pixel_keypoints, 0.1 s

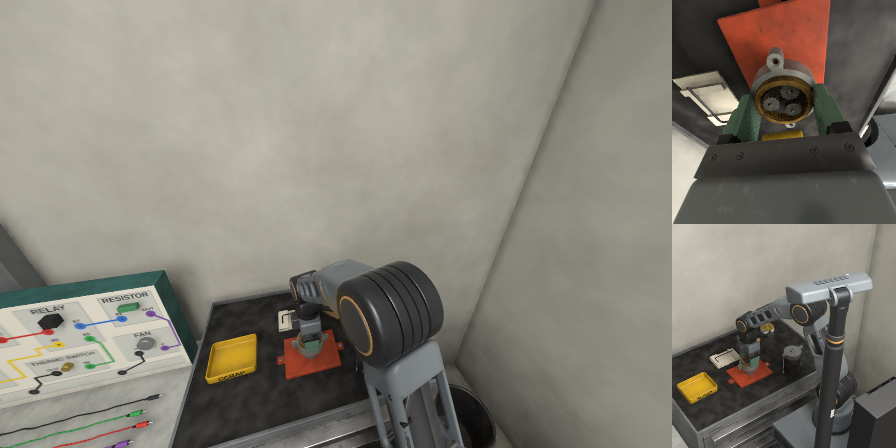R -76 328 658, 0 89 45, 25 43 -87, 66. Base. Camera 673, 0 -89 -46

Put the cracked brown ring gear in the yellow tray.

R471620501471649494476682509 B500500500
